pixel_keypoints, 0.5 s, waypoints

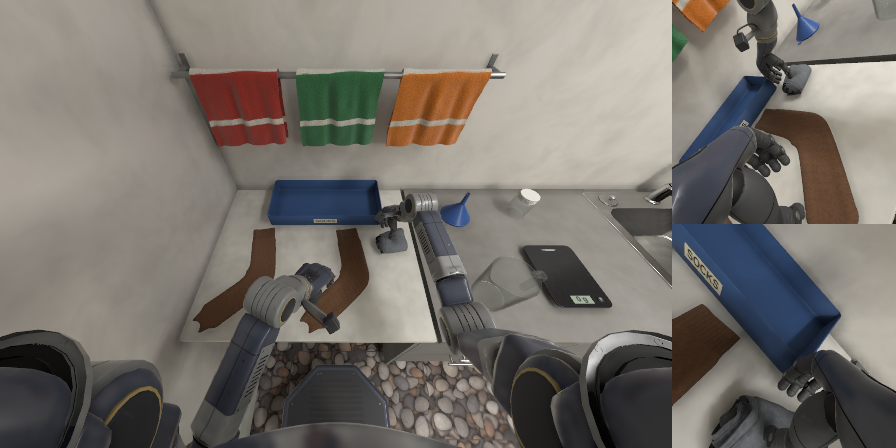R 189 23 821, 3 71 70, -26 -68 69, 43, tips 15 18 125, 21 76 125, 4 76 126, -12 76 121, -28 77 110. L -40 185 597, 0 61 79, -50 68 -53, 46, tips 15 -16 124, 21 -77 125, 4 -77 125, -12 -78 122, -28 -80 109. Base. Head 0 52. Camera 984, 0 -62 -79

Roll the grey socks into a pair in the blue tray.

R555470498555518497546497505t499496499i500504500m500503500r500504500l500505500 L482572499476620495492585503t500500500i500500500m500500499r500500500l501501499 B500500500
